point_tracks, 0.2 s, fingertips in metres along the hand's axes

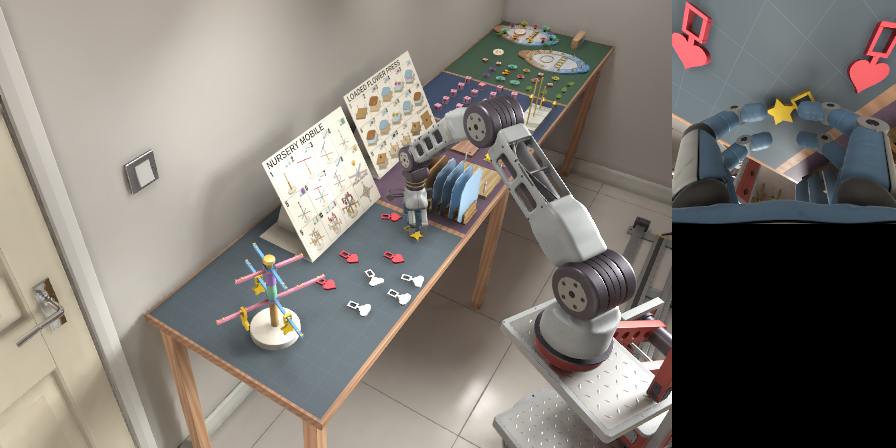R 247 9 1901, 7 82 57, -9 -56 82, 29, tips 18 -24 130, 18 22 131, -18 21 130, -18 -21 130. Base. Camera 2047, 0 -76 -64
0: (414.0, 193.5, 1.833)
1: (415.3, 230.3, 1.881)
2: (412.2, 221.5, 1.921)
3 thumb: (0.018, -0.024, 0.130)
4 index: (0.018, 0.022, 0.131)
5 middle: (-0.018, 0.021, 0.130)
6 ring: (-0.018, -0.021, 0.130)
base: (0.000, 0.000, 0.000)

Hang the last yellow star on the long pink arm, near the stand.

0: (411.8, 191.6, 1.839)
1: (411.3, 229.0, 1.883)
2: (413.8, 220.2, 1.924)
3 thumb: (0.018, -0.025, 0.130)
5 middle: (-0.018, 0.022, 0.131)
6 ring: (-0.018, -0.022, 0.131)
